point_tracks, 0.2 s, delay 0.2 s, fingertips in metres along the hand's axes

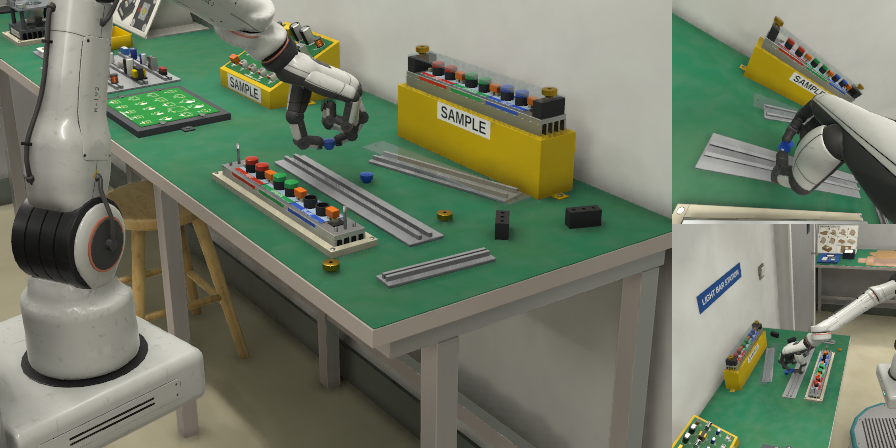R -9 -132 1905, 7 91 42, 96 -18 23, 7, tips 24 45 154, 26 84 156, 9 63 90, -14 59 80, -31 59 73. Base. Camera 688, -3 -92 -39
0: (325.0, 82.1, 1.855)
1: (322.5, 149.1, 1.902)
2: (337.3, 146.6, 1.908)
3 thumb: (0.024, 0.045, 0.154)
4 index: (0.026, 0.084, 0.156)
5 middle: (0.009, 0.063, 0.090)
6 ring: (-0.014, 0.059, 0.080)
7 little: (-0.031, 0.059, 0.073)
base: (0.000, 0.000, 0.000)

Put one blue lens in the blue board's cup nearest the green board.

0: (315.4, 92.1, 1.759)
1: (314.5, 162.4, 1.805)
2: (326.1, 160.6, 1.809)
3 thumb: (0.026, 0.051, 0.152)
4 index: (0.027, 0.079, 0.154)
5 middle: (0.009, 0.064, 0.090)
6 ring: (-0.015, 0.061, 0.080)
7 little: (-0.031, 0.059, 0.072)
